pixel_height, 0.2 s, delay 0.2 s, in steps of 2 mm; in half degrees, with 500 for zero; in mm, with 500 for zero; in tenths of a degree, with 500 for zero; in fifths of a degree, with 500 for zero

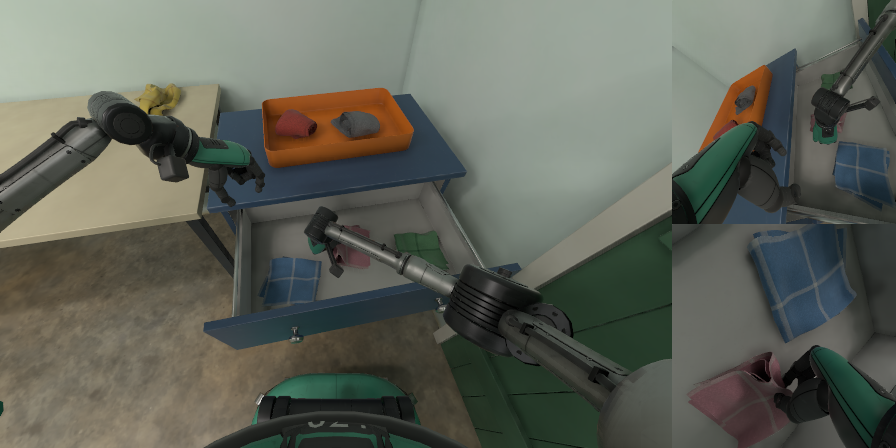R 3 638 390, 56 67 49, -76 65 -1, 0, tips 15 39 123, 16 55 124, 7 45 63, -10 43 56, -22 42 51. L -185 373 344, -2 100 -1, -77 -2 -63, 28, tips 15 -17 124, 15 -77 126, 6 -44 74, -10 -40 66, -21 -39 59. Base. Head 0 45. Camera 1254, 0 81 58, 100 0 0

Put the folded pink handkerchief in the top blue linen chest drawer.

R335243306500500497500t501508497i501492497m500501500r500499500l500500500 L244193441500500500499t500499500i500500500m500500500r500500500l500500500 B500500500
